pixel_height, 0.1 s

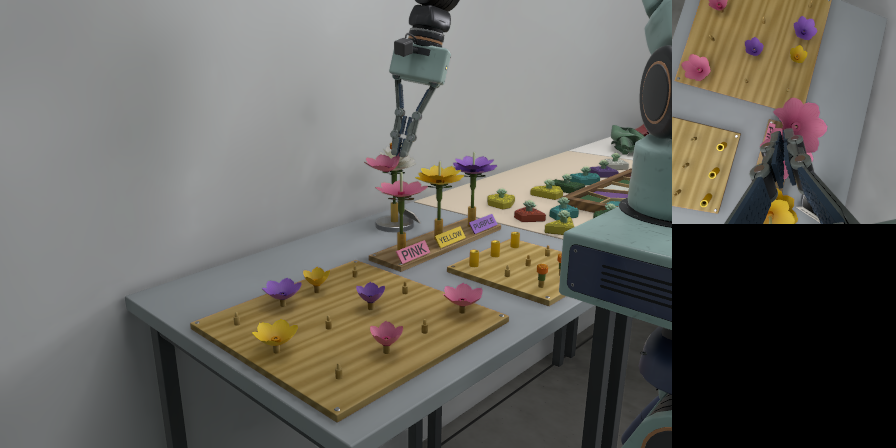R 111 248 1170, -24 96 -14, -93 -19 30, 2. Base. Camera 475, -1 32 95, 100 4 0

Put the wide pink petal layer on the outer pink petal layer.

R403144227500500500498 B500500500
